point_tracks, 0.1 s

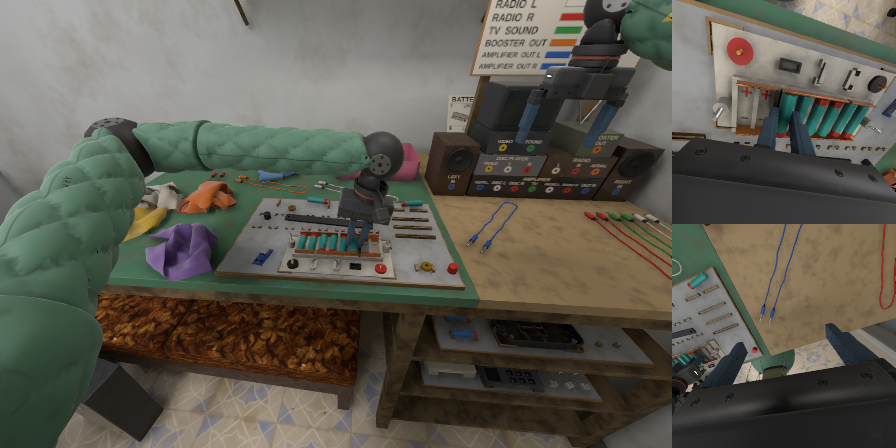R 436 -170 492, 0 82 57, 98 12 -17, 110. L 45 38 583, -18 79 59, -98 -19 -4, 17. Base. Camera 1231, 0 -82 -57
0: (589.3, 66.4, 0.423)
1: (517.9, 135.9, 0.503)
2: (591.7, 139.6, 0.481)
10: (367.0, 195.8, 0.513)
11: (346.5, 237.7, 0.583)
12: (361.9, 240.7, 0.584)
base: (0.000, 0.000, 0.000)

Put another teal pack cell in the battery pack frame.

0: (589.6, 66.4, 0.423)
1: (518.1, 135.9, 0.503)
2: (591.9, 139.6, 0.480)
10: (366.8, 197.4, 0.517)
11: (350.0, 239.9, 0.586)
12: (358.2, 241.5, 0.587)
